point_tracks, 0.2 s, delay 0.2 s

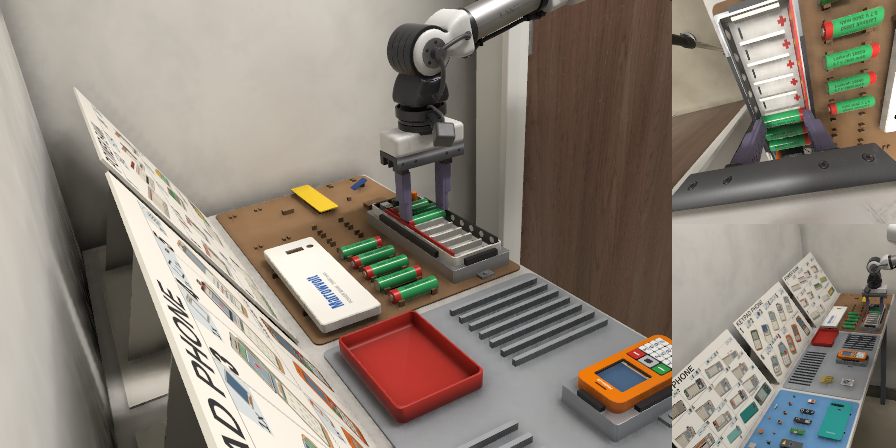R 130 -26 853, 10 90 43, -90 26 -35, 52. Base. Camera 405, -10 -90 -43
0: (420.3, 126.1, 0.801)
1: (443.5, 199.0, 0.865)
2: (402.2, 211.4, 0.840)
base: (0.000, 0.000, 0.000)

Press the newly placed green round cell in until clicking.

0: (419.1, 127.6, 0.802)
1: (449.9, 198.1, 0.870)
2: (394.3, 215.1, 0.837)
